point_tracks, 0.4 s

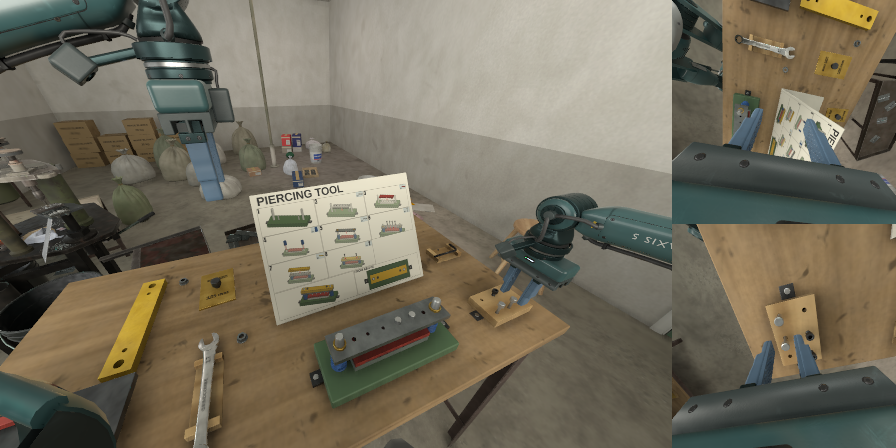R 402 156 504, 0 85 53, -36 -49 79, 29. L -172 -59 316, 0 85 53, -37 -49 79, 58. Base. Camera 474, 0 -85 -53
0: (539.9, 250.3, 0.440)
1: (525.0, 300.5, 0.484)
2: (503.6, 284.5, 0.523)
10: (182.4, 80.2, 0.252)
11: (214.9, 172.3, 0.347)
12: (211.4, 191.6, 0.286)
base: (0.000, 0.000, 0.000)

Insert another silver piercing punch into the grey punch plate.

0: (539.5, 255.6, 0.453)
1: (525.0, 304.0, 0.497)
2: (504.0, 288.2, 0.535)
10: (182.6, 80.0, 0.252)
11: (215.0, 172.2, 0.347)
12: (211.5, 191.5, 0.285)
